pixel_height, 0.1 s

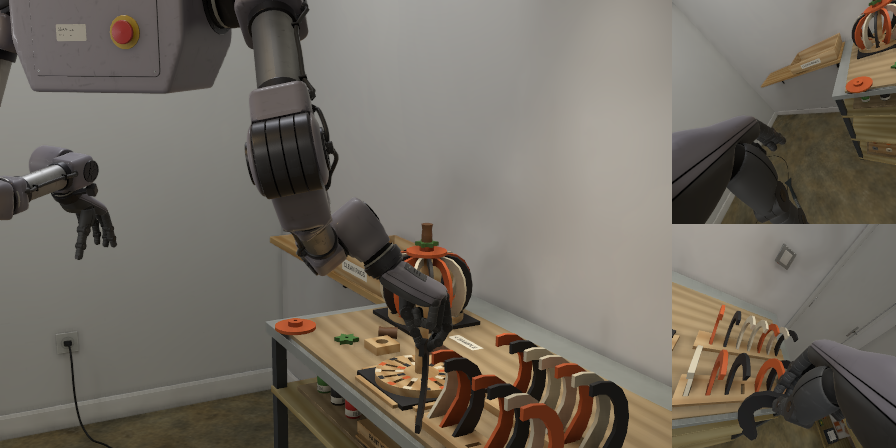R 142 475 1287, 5 100 -1, 99 -5 -15, 2, tips 15 39 124, 21 56 125, 5 54 125, -11 40 60, -27 38 55. L -526 438 1773, 0 100 0, -29 0 -96, 96, tips 15 12 123, 26 -105 124, 5 -106 125, -16 -106 122, -40 -102 103. Base. Camera 697, 0 21 98, 100 0 0

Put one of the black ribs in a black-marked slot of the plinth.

R407334218501457499498t505534482i498481491m500482489r500500498l500500499 L094247259 B500500500
